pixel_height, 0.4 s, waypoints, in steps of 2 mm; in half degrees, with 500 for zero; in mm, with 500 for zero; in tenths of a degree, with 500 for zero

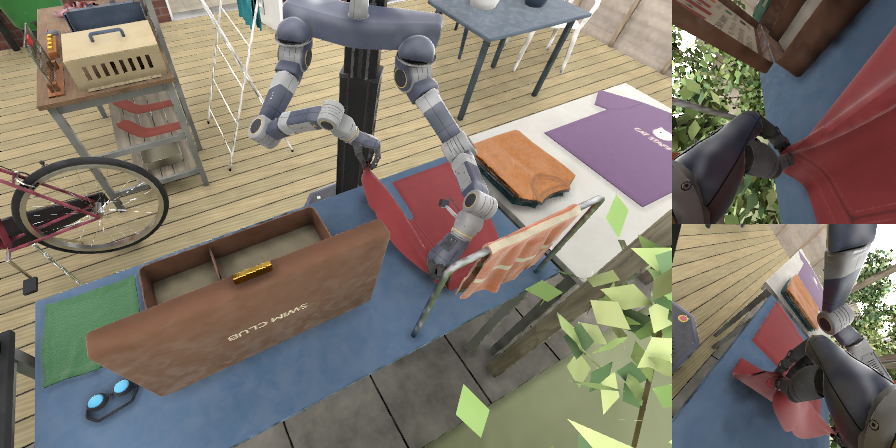R 125 832 908, 14 97 -22, 91 -4 42, 0, tips 14 38 125, 22 54 125, 1 53 126, -13 48 122, -28 49 109. L 325 924 539, 11 97 -23, 85 3 53, 1, tips 17 -38 125, 21 -54 126, 9 -53 127, -12 -47 122, -28 -49 109. Base. Camera 1806, 2 79 61, 100 -2 0

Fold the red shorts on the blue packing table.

R366163487500500500500t507543475i497477488m504487493r500499500l500500500 L436272441500500500499t504457475i499524488m496515492r500500500l500500500 B490510500
